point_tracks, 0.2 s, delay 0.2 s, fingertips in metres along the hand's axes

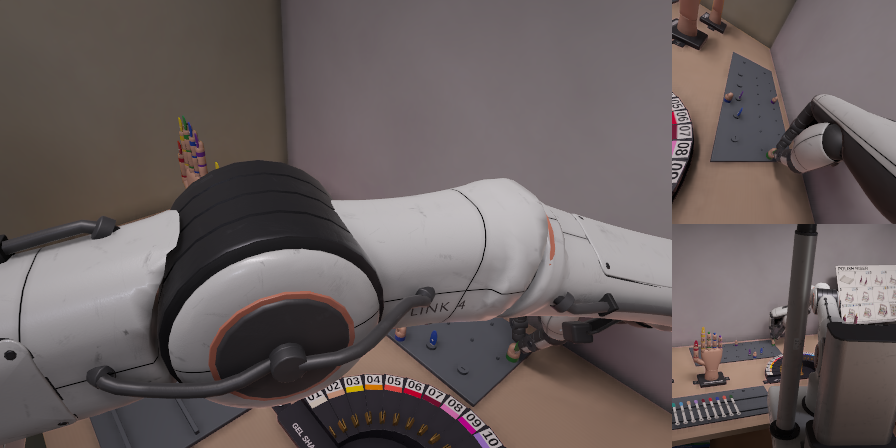R 279 167 651, -6 75 66, -21 -65 73, 0, tips 21 58 176, 23 76 178, 9 64 89, -14 60 80, -31 59 73. Base. Camera 548, 2 -84 -54
0: (555.3, 282.6, 0.572)
1: (527.4, 342.0, 0.643)
2: (520.4, 330.6, 0.658)
3 thumb: (0.021, 0.058, 0.176)
4 index: (0.023, 0.076, 0.178)
5 middle: (0.009, 0.064, 0.089)
6 ring: (-0.014, 0.060, 0.080)
7 little: (-0.031, 0.059, 0.073)
base: (0.000, 0.000, 0.000)

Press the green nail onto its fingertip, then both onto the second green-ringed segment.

0: (551.5, 284.0, 0.570)
1: (525.0, 343.2, 0.642)
2: (519.8, 331.5, 0.657)
3 thumb: (0.023, 0.072, 0.171)
4 index: (0.025, 0.061, 0.172)
5 middle: (0.009, 0.064, 0.088)
6 ring: (-0.015, 0.061, 0.080)
